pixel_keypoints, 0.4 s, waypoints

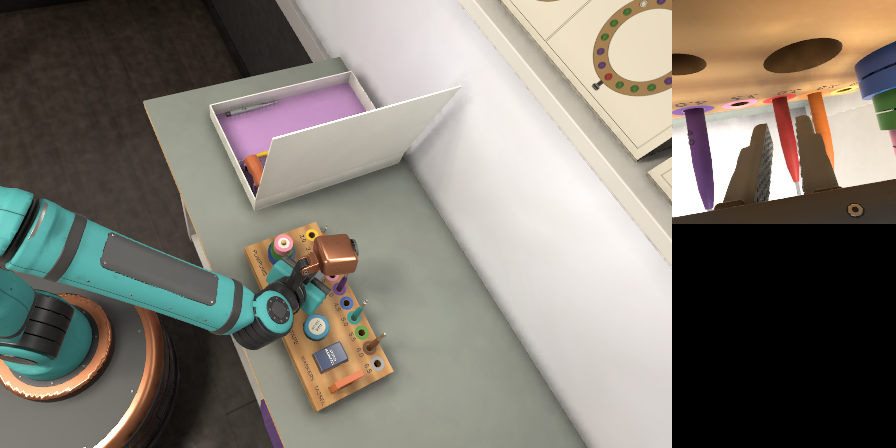R -32 83 977, 41 -34 84, -79 -60 14, 20. Camera 1743, 18 -46 -87

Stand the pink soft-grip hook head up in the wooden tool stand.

R424601429463582445451558443
